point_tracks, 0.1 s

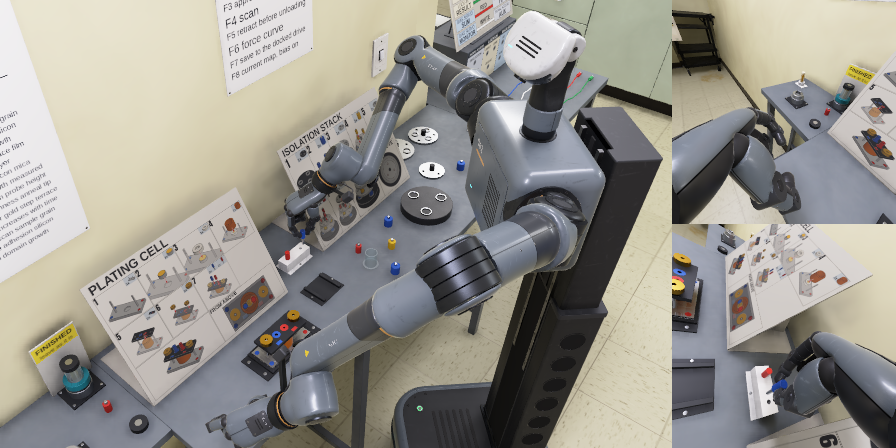R -86 19 1572, -1 75 66, -98 13 -16, 0, tips 15 34 123, 24 56 124, 6 45 63, -14 43 56. L -184 357 1159, -29 19 94, 82 -46 34, 23, tips 17 -19 108, 26 -73 109, 6 -44 75, -13 -41 67. Base. Camera 1167, 0 -75 -67
0: (299.7, 193.5, 1.493)
1: (305.0, 229.8, 1.574)
2: (297.2, 230.8, 1.571)
3: (0.015, 0.034, 0.123)
4: (0.024, 0.056, 0.124)
5: (0.006, 0.045, 0.063)
6: (-0.014, 0.043, 0.056)
10: (246.5, 420.3, 1.046)
11: (246.9, 406.8, 1.166)
12: (226.7, 419.8, 1.151)
13: (0.017, -0.019, 0.108)
14: (0.026, -0.073, 0.109)
15: (0.006, -0.044, 0.075)
16: (-0.013, -0.041, 0.067)
base: (0.000, 0.000, 0.000)

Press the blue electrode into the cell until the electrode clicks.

0: (303.6, 204.6, 1.453)
1: (308.9, 241.2, 1.534)
2: (300.9, 242.5, 1.530)
3: (0.019, 0.048, 0.119)
4: (0.023, 0.043, 0.118)
6: (-0.013, 0.043, 0.056)
10: (246.4, 420.7, 1.046)
11: (246.7, 407.2, 1.166)
12: (226.6, 420.2, 1.151)
13: (0.018, -0.019, 0.108)
14: (0.027, -0.073, 0.109)
15: (0.006, -0.044, 0.074)
